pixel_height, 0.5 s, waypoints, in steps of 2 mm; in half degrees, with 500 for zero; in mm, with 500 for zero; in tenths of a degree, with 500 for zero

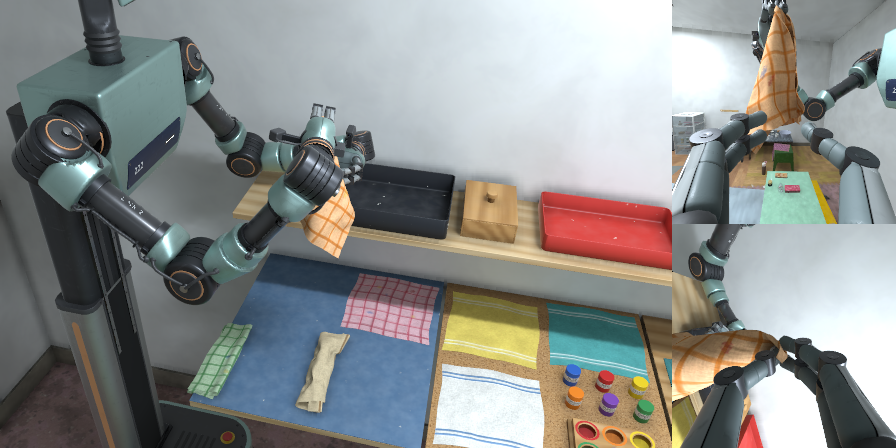R -17 470 1029, 3 6 100, 17 -98 5, 0, tips 0 -7 146, 12 3 147, -12 1 147. L 6 663 1167, -31 -18 -93, -95 0 31, 37, tips 0 28 146, 12 -27 147, -12 -27 147. Base. Camera 1975, 1 56 83, 100 -2 0

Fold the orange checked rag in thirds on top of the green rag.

R313117753503480489501t500518490i500486492m500488493 L326172656500508500500t500500500i500500500m500501500 B500500500
